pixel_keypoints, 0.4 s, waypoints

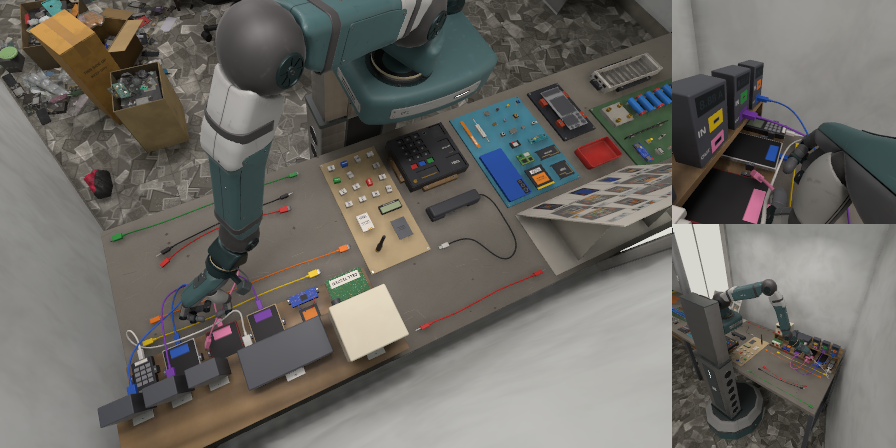R -273 210 759, 9 78 62, -97 21 -12, 11, tips 17 28 106, 18 66 108, 6 44 74. Base. Camera 1690, 3 -38 -93

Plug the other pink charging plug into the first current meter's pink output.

R357585497384637498367643497t500500500i500500500m500500500 B500500500
